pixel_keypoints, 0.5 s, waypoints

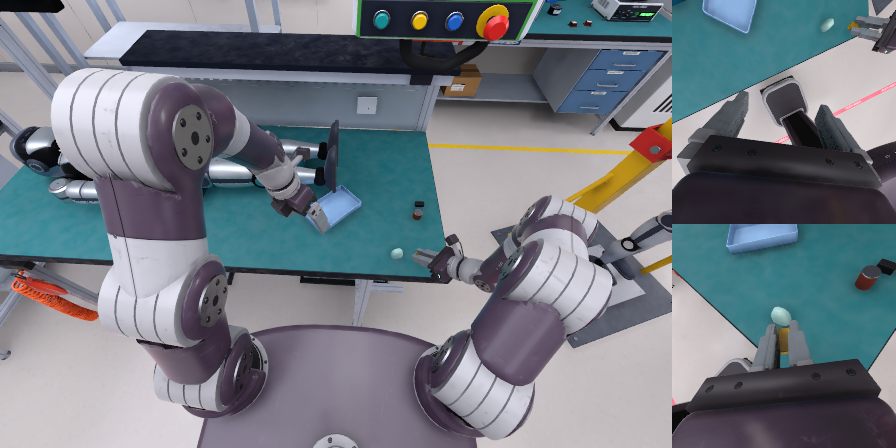R 263 101 896, -56 -14 82, 71 -58 38, 17. L -70 -15 688, 27 50 83, 79 38 -49, 94. Camera 876, 0 -55 -83

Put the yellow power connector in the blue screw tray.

R597541501563530504567524497 L450445500488503500454477500
